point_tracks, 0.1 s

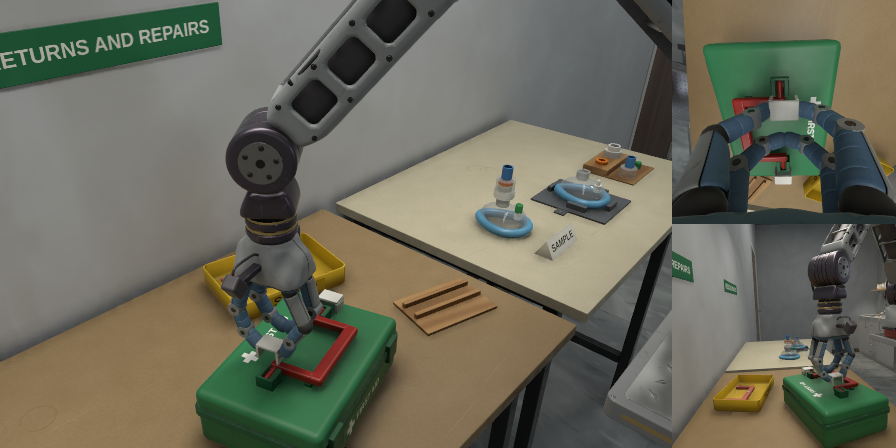R -72 141 751, 1 88 48, -90 -21 39, 24, tips 18 -20 146, 18 21 146, -18 5 140, -18 -4 140. Camera 627, 0 -87 -49
0: (272.8, 253.2, 0.693)
1: (293.5, 338.2, 0.743)
2: (263.4, 328.5, 0.760)
3: (0.018, -0.020, 0.146)
4: (0.018, 0.021, 0.146)
5: (-0.018, 0.005, 0.140)
6: (-0.018, -0.004, 0.140)

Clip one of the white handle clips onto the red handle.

0: (268.3, 262.3, 0.680)
1: (284.6, 346.6, 0.732)
2: (264.1, 339.8, 0.744)
3: (0.018, 0.019, 0.121)
4: (0.018, -0.033, 0.106)
5: (-0.018, -0.030, 0.112)
6: (-0.018, 0.030, 0.112)
